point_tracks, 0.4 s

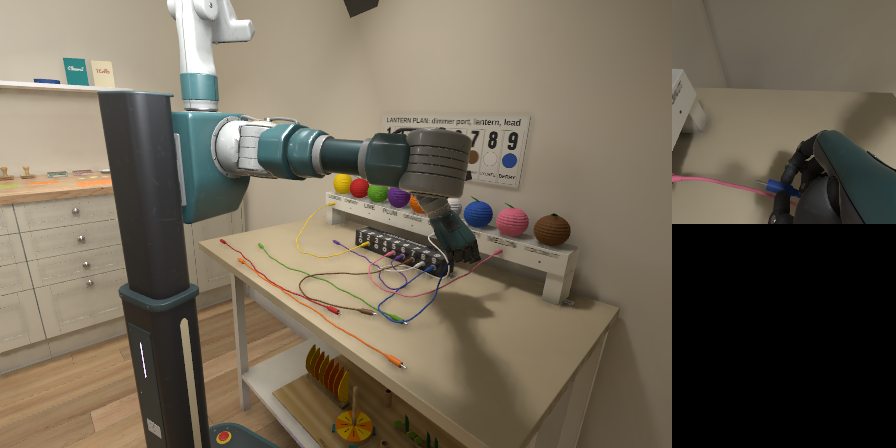R 325 87 878, 33 74 58, 33 49 -81, 1, tips 18 35 106, 19 57 108, 7 45 63, -10 42 56, -22 41 51. Base. Camera 442, 2 -96 -29
0: (458.2, 222.3, 0.808)
1: (461.8, 255.5, 0.887)
2: (467.0, 260.2, 0.870)
3: (0.018, 0.035, 0.106)
4: (0.019, 0.057, 0.108)
5: (0.007, 0.045, 0.063)
6: (-0.010, 0.042, 0.056)
7: (-0.022, 0.041, 0.051)
base: (0.000, 0.000, 0.000)

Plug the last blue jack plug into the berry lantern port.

0: (458.7, 216.3, 0.891)
1: (454.9, 244.8, 0.980)
2: (460.4, 248.8, 0.967)
3: (0.019, 0.041, 0.104)
4: (0.019, 0.051, 0.105)
5: (0.007, 0.044, 0.063)
7: (-0.021, 0.041, 0.051)
